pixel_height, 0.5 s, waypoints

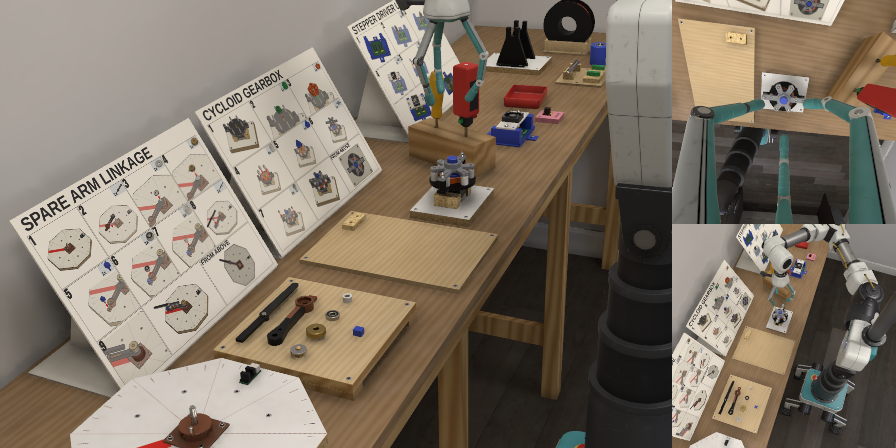R 171 549 1621, -1 100 0, 77 1 63, 67, tips 0 -40 199, 35 20 199, -35 20 200. Camera 770, -3 44 90, 100 6 0

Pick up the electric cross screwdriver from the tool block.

R462042271501559500501t500500500i500500500m500500500
